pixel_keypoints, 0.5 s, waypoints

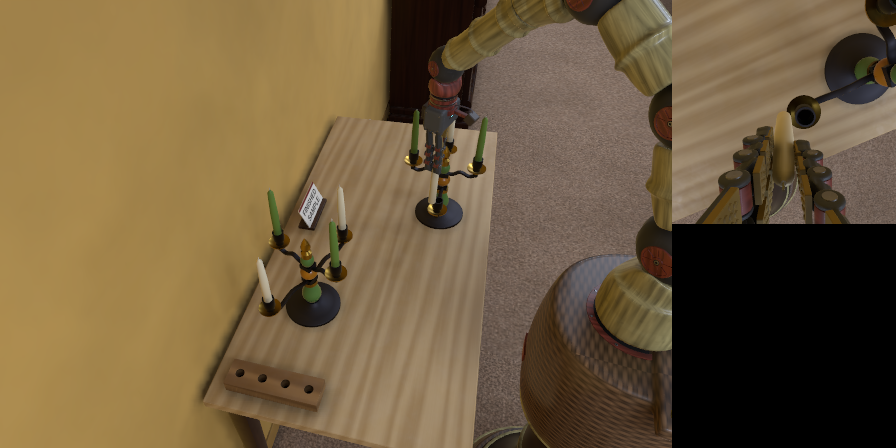R 262 -161 1342, 5 72 70, 61 -57 55, 16. Base. Camera 1177, -5 -71 -70

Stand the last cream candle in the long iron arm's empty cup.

R603348503596411505602402501 B500500500
